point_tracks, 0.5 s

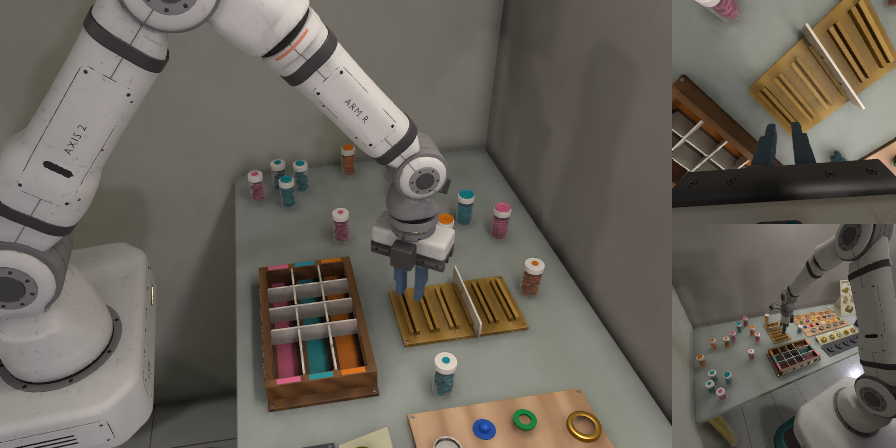R 115 99 900, 5 79 62, 88 25 -39, 18. Base. Camera 704, -5 -79 -61
0: (412.0, 226.6, 0.826)
1: (397.9, 283.9, 0.907)
2: (421.0, 291.2, 0.892)
base: (0.000, 0.000, 0.000)

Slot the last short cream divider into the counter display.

0: (452.2, 218.2, 0.835)
1: (434.1, 278.8, 0.911)
2: (459.0, 279.7, 0.907)
